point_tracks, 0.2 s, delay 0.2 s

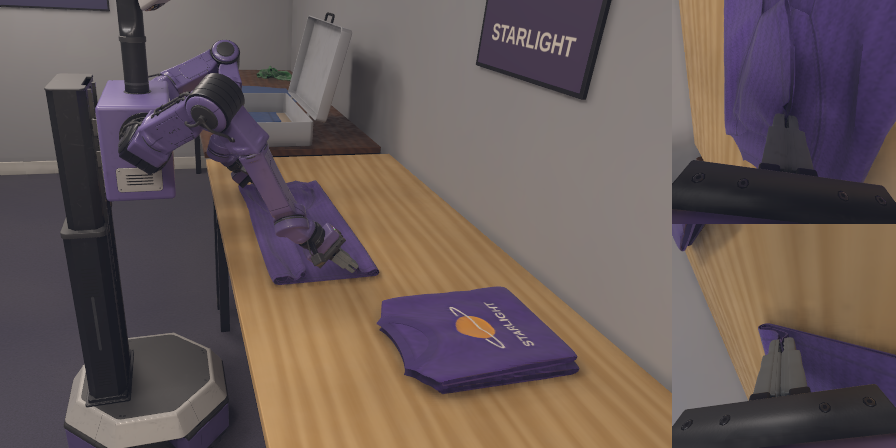R 38 104 1354, 69 53 48, -67 73 15, 4. L -223 -112 1757, 64 59 49, -72 69 10, 3. Base. Camera 1494, 6 -90 -42
0: (316.2, 239.4, 1.296)
1: (353.1, 260.6, 1.353)
2: (346.8, 267.4, 1.356)
10: (240.7, 165.3, 1.698)
11: (264.8, 191.2, 1.759)
12: (269.6, 186.5, 1.756)
base: (0.000, 0.000, 0.000)

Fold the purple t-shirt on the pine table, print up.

0: (311.3, 239.9, 1.292)
1: (348.6, 261.0, 1.349)
2: (342.1, 268.0, 1.352)
10: (236.9, 166.4, 1.696)
11: (261.3, 192.2, 1.756)
12: (266.3, 187.2, 1.754)
